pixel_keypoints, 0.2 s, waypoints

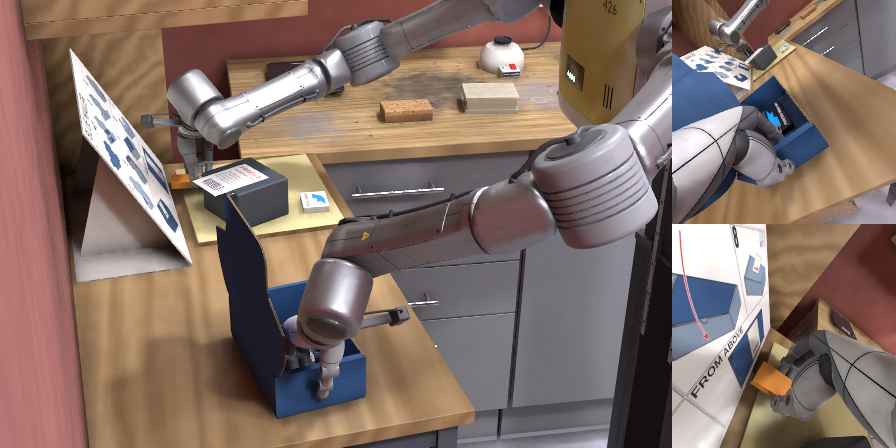R -271 -91 2016, 1 88 48, -11 -48 87, 31, tips 15 27 134, 25 73 135, 7 74 135, -12 74 132. L -22 221 1437, 1 88 47, 35 44 -83, 4, tips 17 -42 133, 25 -61 135, 6 -62 134, -11 -62 130. Base. Camera 911, -1 -88 -47

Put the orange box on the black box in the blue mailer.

R352312491356406494356394488t502524493i498486496m500494498r500496499 L481630501485746502480735499t493471486i497514494m500507497r500505498 B500500500
